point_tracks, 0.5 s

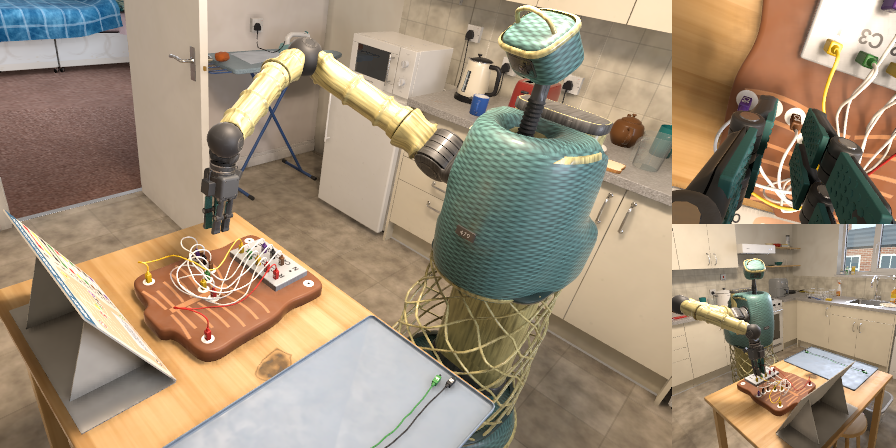R -316 -1 1264, -20 88 42, 75 42 -52, 22. Base. Camera 846, 12 -85 -51
0: (220.0, 180.8, 1.213)
1: (210.7, 219.2, 1.275)
2: (220.6, 225.9, 1.253)
base: (0.000, 0.000, 0.000)

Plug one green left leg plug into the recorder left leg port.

0: (248.3, 202.3, 1.142)
1: (245.5, 237.0, 1.226)
2: (258.2, 245.0, 1.203)
